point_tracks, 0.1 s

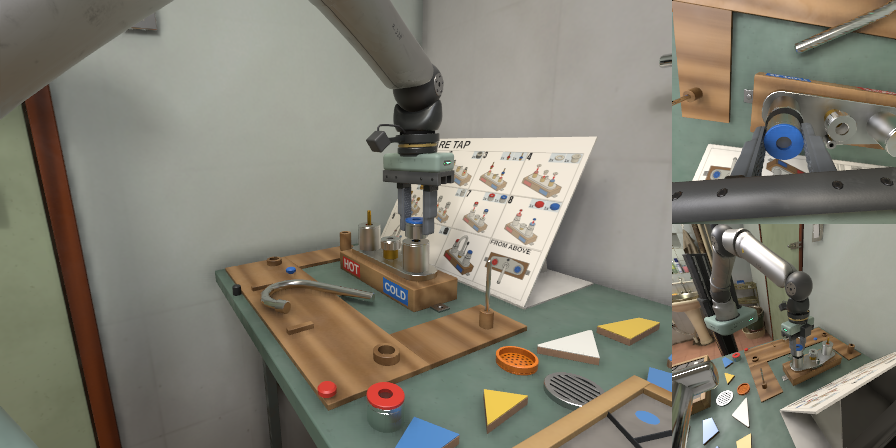R 138 2 648, 4 97 23, -66 -14 74, 36. Base. Camera 285, -4 -97 -23
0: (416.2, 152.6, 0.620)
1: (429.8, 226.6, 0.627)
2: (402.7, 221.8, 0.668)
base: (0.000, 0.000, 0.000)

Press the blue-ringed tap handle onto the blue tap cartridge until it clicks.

0: (416.4, 151.4, 0.620)
1: (427.4, 225.0, 0.630)
2: (404.8, 221.0, 0.664)
